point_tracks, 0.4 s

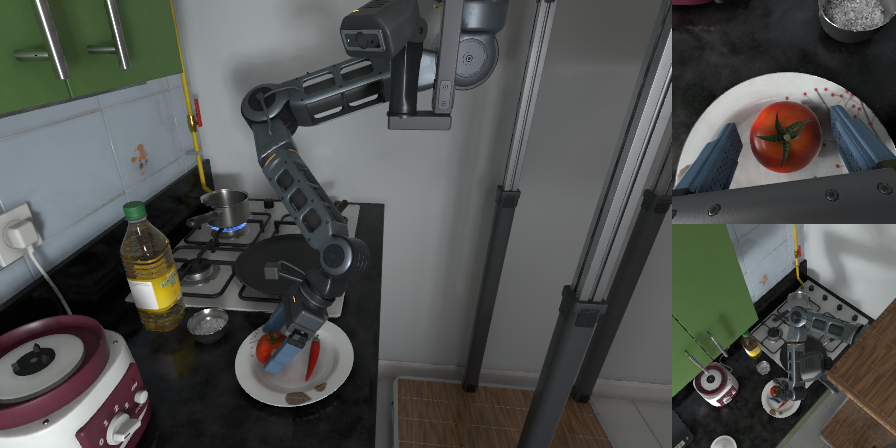R -118 227 716, -60 76 25, -19 -44 88, 88. Camera 1424, -2 -89 -46
0: (309.0, 299.0, 0.686)
1: (273.1, 367.2, 0.669)
2: (270.4, 325.6, 0.764)

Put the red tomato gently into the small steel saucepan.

0: (308.7, 303.0, 0.691)
1: (273.0, 370.2, 0.675)
2: (270.4, 329.6, 0.767)
